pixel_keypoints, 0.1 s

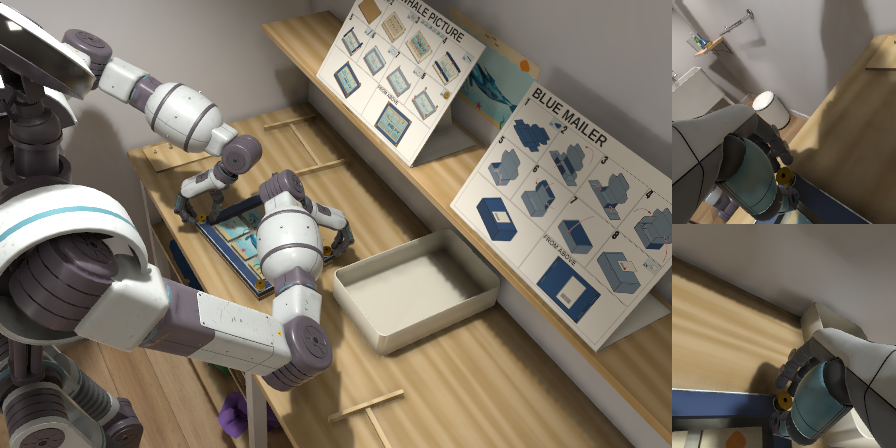R -26 62 1819, -4 74 67, 98 -10 17, 31, tips 21 32 153, 34 84 155, 9 84 155. L -359 -23 1883, -5 73 68, 100 -1 9, 31, tips 22 -32 153, 34 -84 155, 9 -84 154. Base. Camera 1342, 5 -73 -68

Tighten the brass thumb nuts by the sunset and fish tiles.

R492484498479541494499529504t500500500i500500500m500500500 L363434501373482504359489497t500500500i500500499m500500500 B500500500
